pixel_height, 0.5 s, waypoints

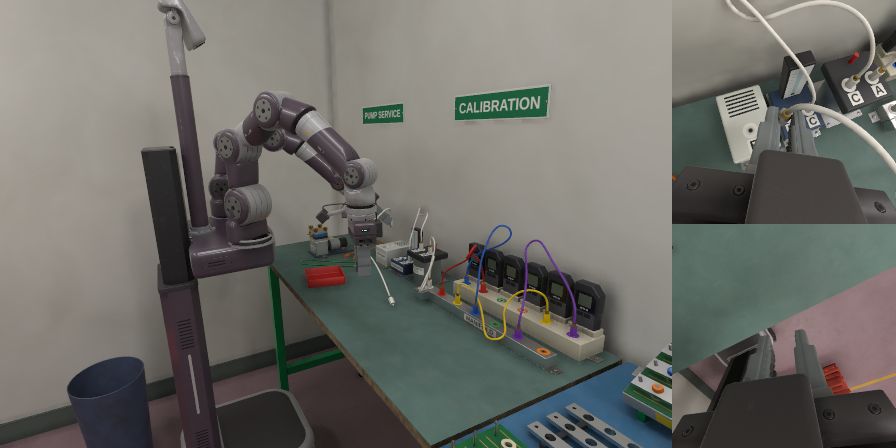R 48 334 857, 0 100 0, 12 0 -99, 23. L 171 346 1372, 74 67 -4, -7 2 -100, 13. Base. Camera 533, -1 25 97, 100 5 0

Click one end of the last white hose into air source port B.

R362268199 L387231127496483508487 B500500500
